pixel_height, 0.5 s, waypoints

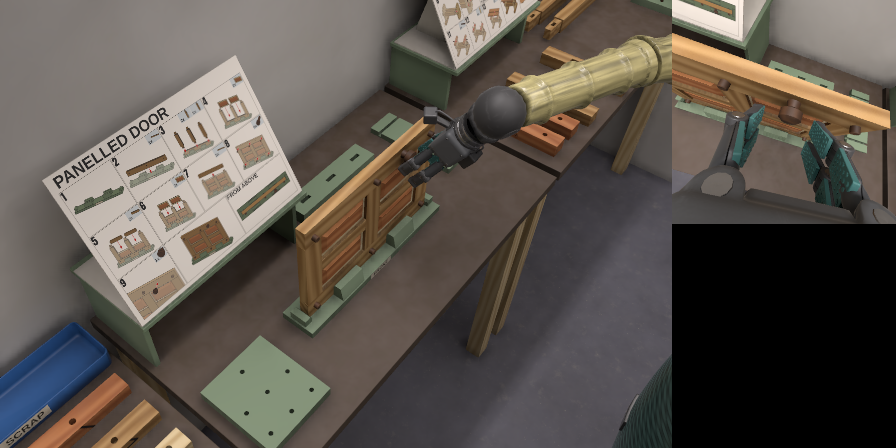R 167 929 973, -45 83 33, 60 0 80, 60. Camera 1187, 0 75 66, 100 0 0

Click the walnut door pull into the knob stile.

R455166294500500500500
